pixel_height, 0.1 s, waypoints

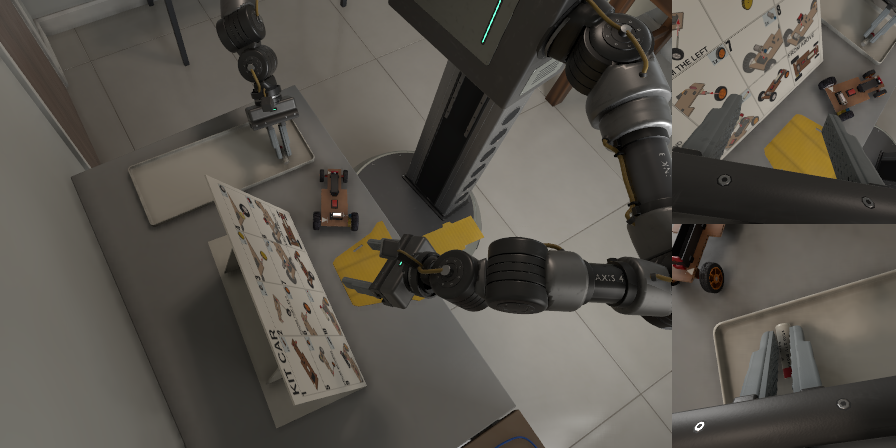R -67 1004 667, 27 74 -61, -92 0 -40, 12. L 94 797 307, -60 71 38, 54 0 84, 74. Base. Camera 1032, 5 90 43, 100 -6 0

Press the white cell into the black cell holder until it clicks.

R282149034500501500496 L362263235 B500500500
